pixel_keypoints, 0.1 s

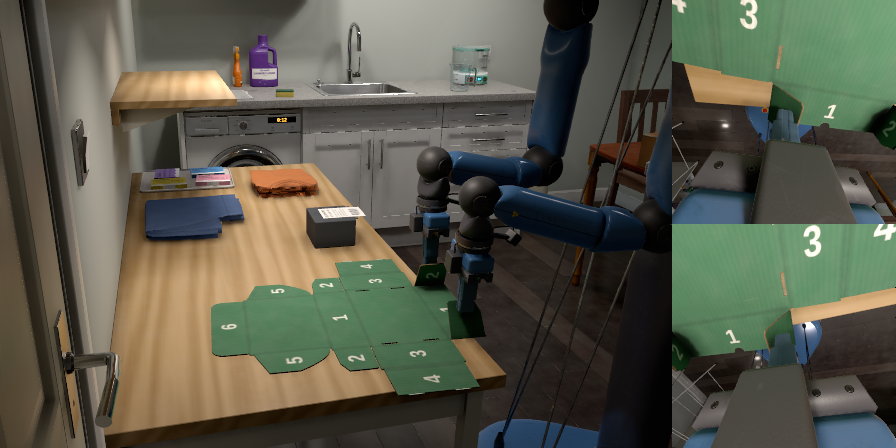R 209 86 1407, 0 96 28, -20 -28 94, 0. L 250 156 1219, -3 91 41, -19 -40 89, 0. Base. Camera 626, 1 -94 -34

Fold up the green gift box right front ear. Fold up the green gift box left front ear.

R584471510583549513580545512 L630538479621620477626628476 B500500500
